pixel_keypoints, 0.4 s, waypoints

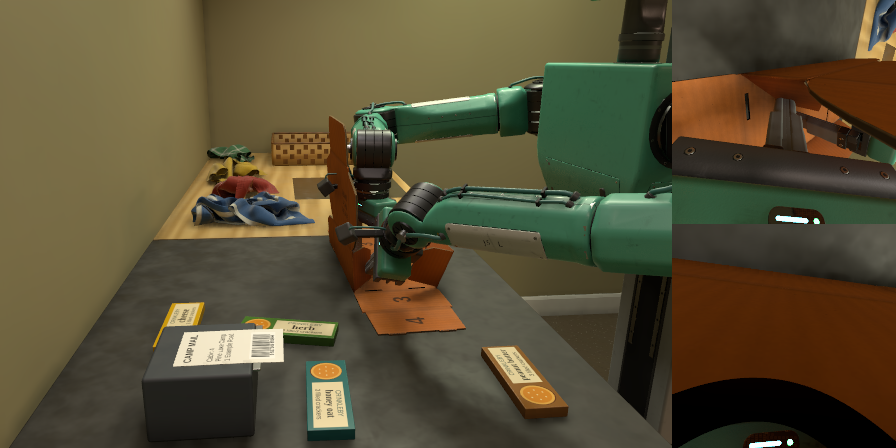R 65 64 1090, -1 96 28, -44 -25 86, 99. L 63 74 971, -26 42 87, 6 -89 45, 0. Base. Camera 382, 0 -96 -28

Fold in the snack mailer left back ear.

R535468504550573501518544505 L553518512530553510529569509
